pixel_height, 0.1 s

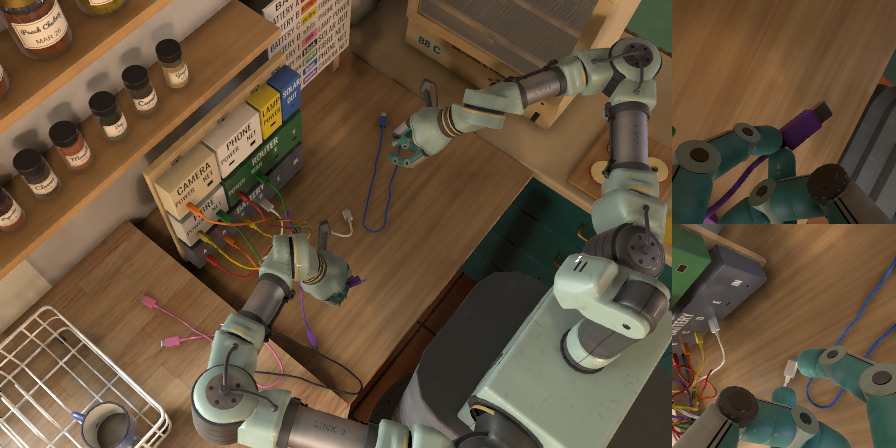R 144 1144 757, -62 77 15, 74 64 -19, 28, tips 0 29 102, 17 9 147, -16 9 147. L 48 1239 483, 42 89 14, 82 -44 36, 14, tips 0 -28 101, 12 -3 146, -2 -3 143. Base. Camera 1333, 2 89 45, 100 -2 0

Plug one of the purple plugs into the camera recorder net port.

R391145189500500500501t500500500i500500500m500500500 L344278122503476500499i487503494m517501489 B500500500
